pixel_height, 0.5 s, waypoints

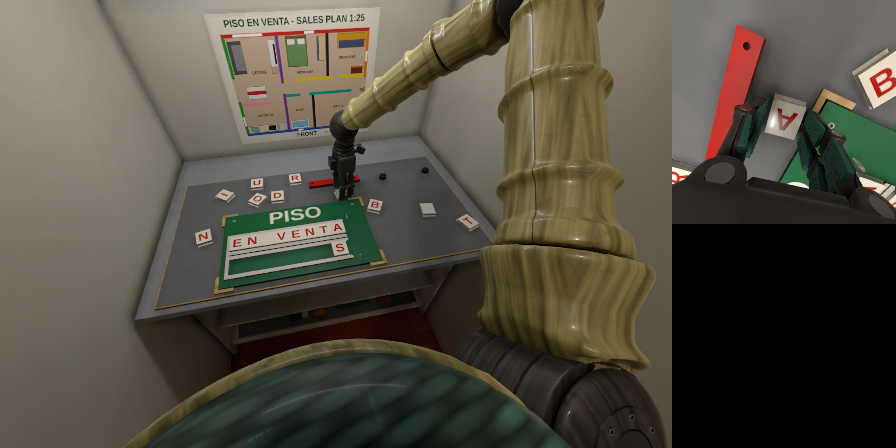R 26 605 721, 1 100 0, 32 0 -95, 50. Head -25 48. Camera 649, 0 74 67, 100 0 0

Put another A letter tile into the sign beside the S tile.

R342187037500500500499
